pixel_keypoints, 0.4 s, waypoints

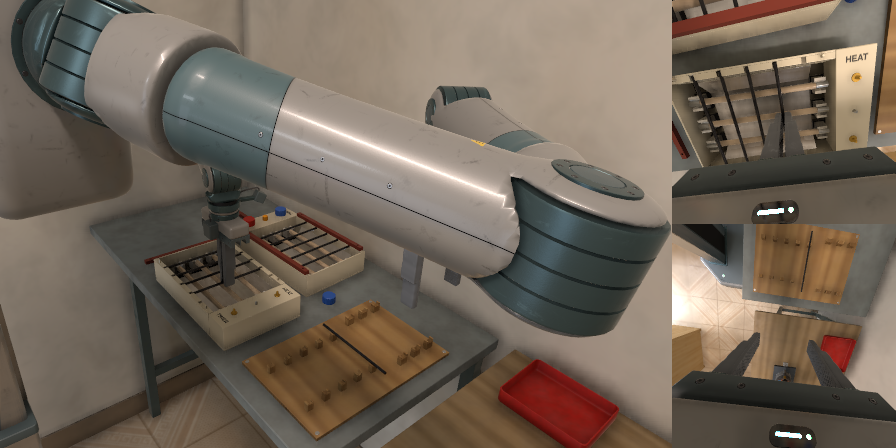R 143 93 774, -5 89 45, 76 -26 60, 88. L -252 128 1206, -5 89 45, 65 38 -66, 5. Base. Camera 725, 5 -89 -45

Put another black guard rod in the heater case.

R606483501570610500617574500 L389512499397587495388575505 B500500500
